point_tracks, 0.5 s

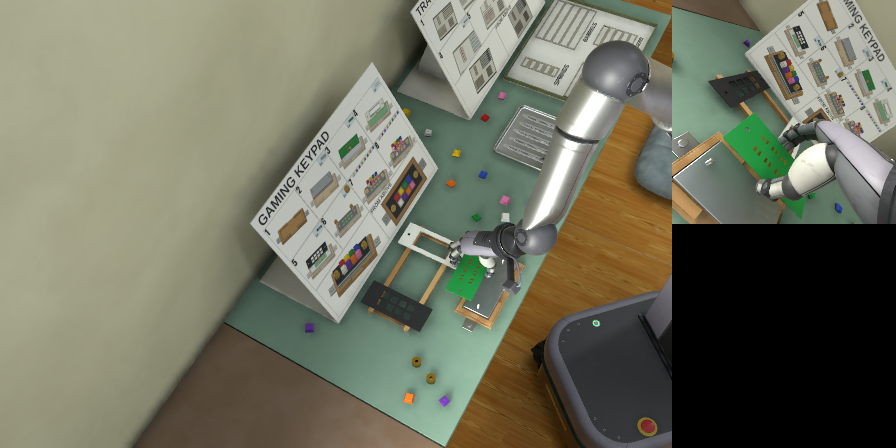R 262 81 1390, 10 52 85, -86 -38 33, 51, tips 13 7 105, 20 71 105, 6 71 106, -8 35 50. Base. Camera 1312, -10 -52 -85
0: (475.8, 233.9, 1.288)
1: (488.7, 272.8, 1.379)
2: (454.6, 258.1, 1.402)
3: (0.013, 0.007, 0.105)
4: (0.020, 0.071, 0.105)
5: (0.006, 0.071, 0.106)
6: (-0.008, 0.035, 0.050)
base: (0.000, 0.000, 0.000)

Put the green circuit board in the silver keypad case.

0: (479.6, 237.1, 1.295)
1: (489.0, 274.4, 1.387)
2: (462.5, 262.2, 1.406)
3: (0.013, 0.013, 0.105)
4: (0.020, 0.069, 0.106)
5: (0.006, 0.068, 0.105)
